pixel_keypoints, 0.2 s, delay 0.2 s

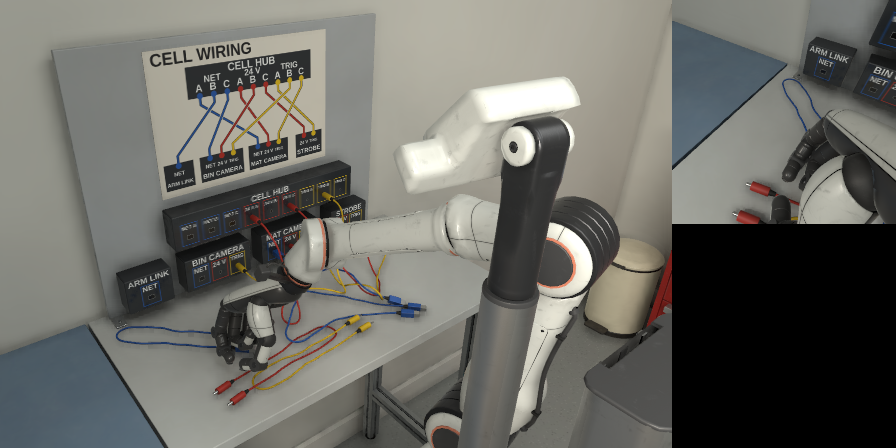R -180 262 1068, -17 98 5, -74 -17 65, 8, tips 24 46 155, 25 88 157, 9 61 105, -14 57 94, -30 56 84. Base. Camera 772, 1 -88 -47

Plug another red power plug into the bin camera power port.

R411618501404716502396710499t500500500i500500500m500501500r500500499l501500500 B500500500
